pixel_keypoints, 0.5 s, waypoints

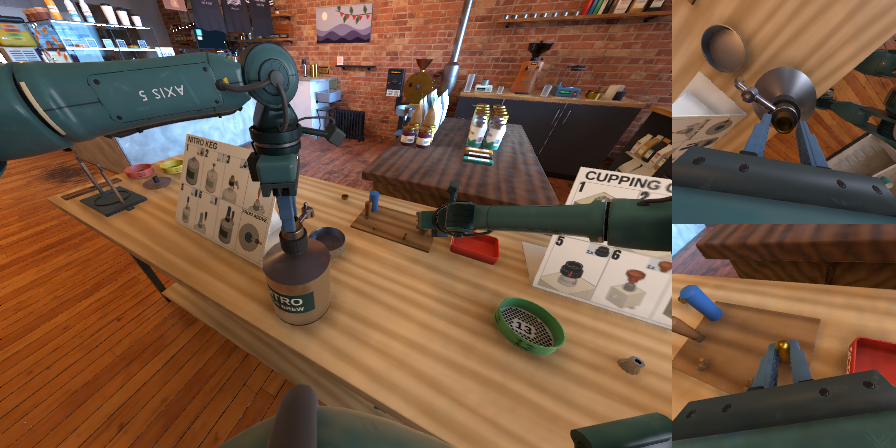R 282 -6 697, 3 4 100, 100 1 -3, 17. L -81 -12 395, 1 80 60, 8 60 -79, 36. Base. Head -8 37. Camera 472, 0 -80 -60

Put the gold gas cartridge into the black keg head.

R606492500584495500593496500 L443387501467494537439483467 B500500500
